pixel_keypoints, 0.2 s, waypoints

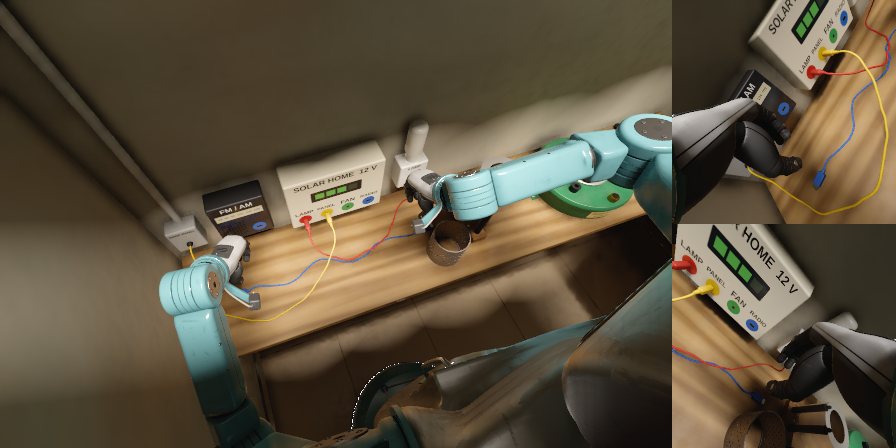R 181 -40 756, 8 45 89, -33 -83 45, 32, tips 15 23 124, 21 71 125, 4 71 125. L -201 94 724, -4 45 89, -4 89 -46, 33, tips 15 -23 125, 21 -71 125, 4 -70 125. Base. Camera 821, -3 -49 -87

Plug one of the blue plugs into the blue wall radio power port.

R588425500586488498574456502t500500500i500500500m500500500 L384541526397592521398558521t500501499i500501500m500501500 B500500500
